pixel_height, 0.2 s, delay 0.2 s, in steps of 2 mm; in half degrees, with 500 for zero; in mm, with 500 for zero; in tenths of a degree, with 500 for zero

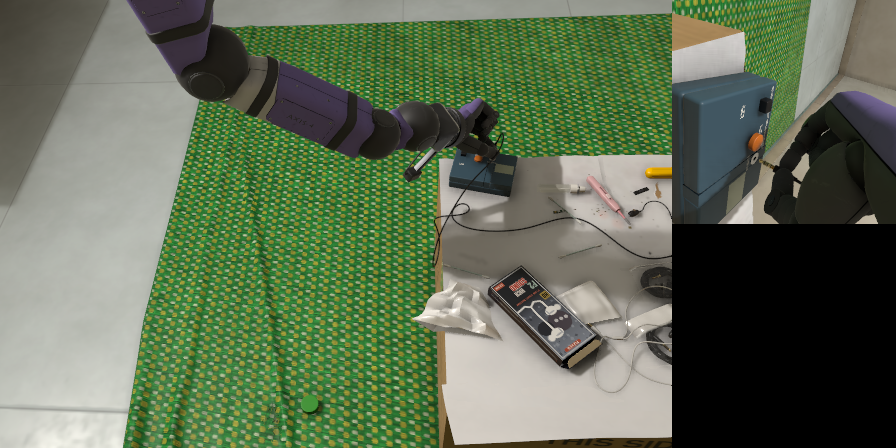R 213 856 805, 82 57 -10, -3 22 98, 0, tips 18 40 104, 20 53 103, 7 32 70, -8 28 64, -17 31 57. Base. Camera 1224, -7 79 61, 100 9 0

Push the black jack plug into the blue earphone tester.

R497148183500500500500t500508496i502492494m500500500r500500499l501500501 B500500500
